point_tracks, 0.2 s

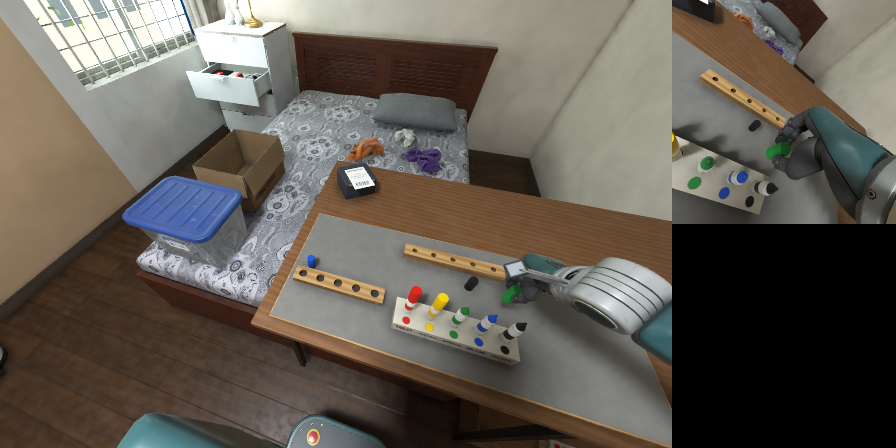R 377 140 532, 1 66 75, 36 -70 61, 15, tips 15 30 124, 23 60 125, 6 61 125, -10 42 57, -22 41 51. Base. Camera 1446, 0 -66 -75
0: (550.5, 258.0, 0.442)
1: (515.5, 297.4, 0.521)
2: (514.2, 282.9, 0.542)
3: (0.015, 0.030, 0.124)
4: (0.023, 0.060, 0.125)
5: (0.006, 0.061, 0.125)
6: (-0.010, 0.042, 0.057)
7: (-0.022, 0.041, 0.051)
base: (0.000, 0.000, 0.000)

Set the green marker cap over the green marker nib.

0: (528.5, 260.9, 0.428)
1: (495.7, 297.8, 0.511)
2: (494.5, 288.9, 0.524)
3: (0.017, 0.045, 0.119)
4: (0.022, 0.052, 0.122)
5: (0.006, 0.053, 0.122)
6: (-0.010, 0.042, 0.056)
7: (-0.021, 0.041, 0.052)
